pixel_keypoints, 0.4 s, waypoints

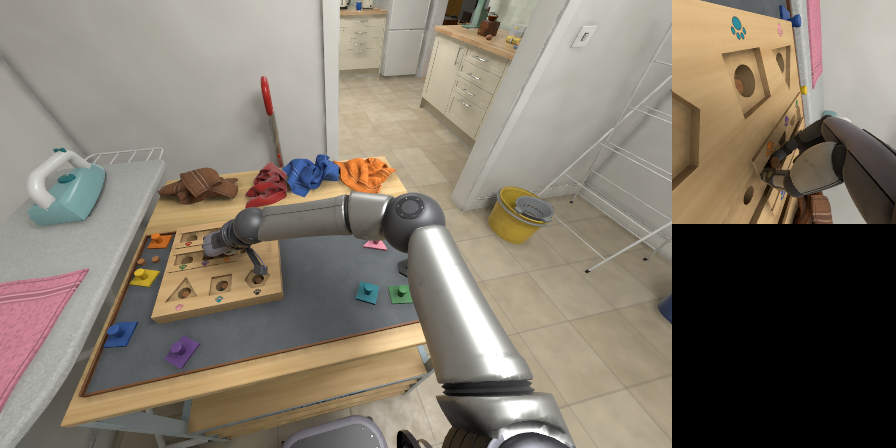R -278 70 620, -15 23 96, -97 15 -18, 5, tips 13 26 105, 13 52 105, 5 36 58, -8 35 51. Base. Head -12 47. Camera 1401, 0 -68 -73

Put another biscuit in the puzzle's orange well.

R374528500398537501383541498t501495500i500505500m500500500r500499501 B500500500 E498499
